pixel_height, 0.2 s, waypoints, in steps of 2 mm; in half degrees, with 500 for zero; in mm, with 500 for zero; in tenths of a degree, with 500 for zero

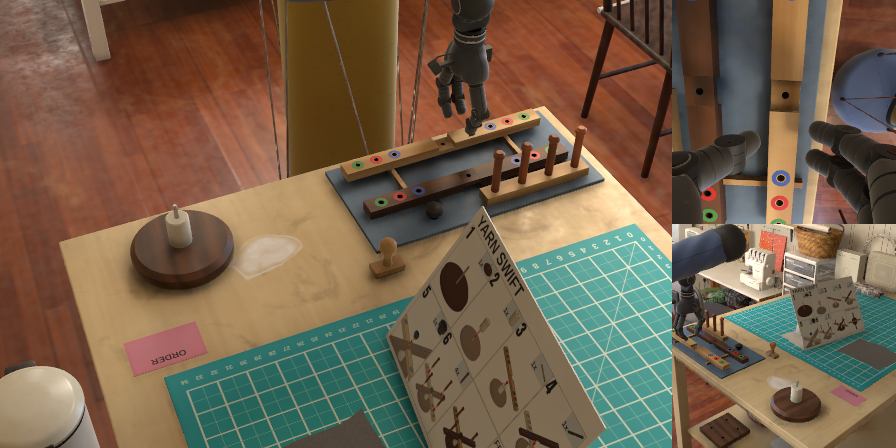R 234 1176 1557, 0 100 0, -39 0 92, 46, tips 0 -35 176, 15 33 178, -15 33 178. Base. Camera 2163, -1 69 73, 100 2 0

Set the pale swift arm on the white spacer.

R461126481500500500499t500500501i500500500m500499500 B500500500
